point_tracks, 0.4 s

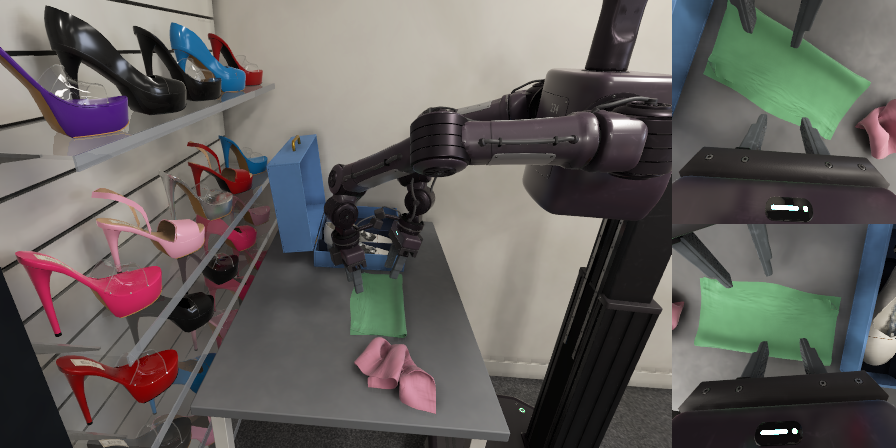R 152 122 1046, -29 88 38, -13 -42 90, 44. L 49 152 998, 18 87 46, 32 39 -86, 48. Base. Camera 629, 2 -91 -42
0: (406.5, 229.4, 1.001)
1: (393.8, 274.2, 1.018)
2: (387.7, 261.7, 1.075)
10: (346.1, 242.3, 0.943)
11: (358.6, 288.3, 0.968)
12: (349.3, 274.7, 1.027)
base: (0.000, 0.000, 0.000)

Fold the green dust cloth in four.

0: (415.4, 235.8, 0.971)
1: (397.6, 280.1, 0.991)
2: (395.0, 267.0, 1.049)
10: (345.3, 239.1, 0.968)
11: (355.7, 285.5, 0.986)
12: (353.9, 271.5, 1.048)
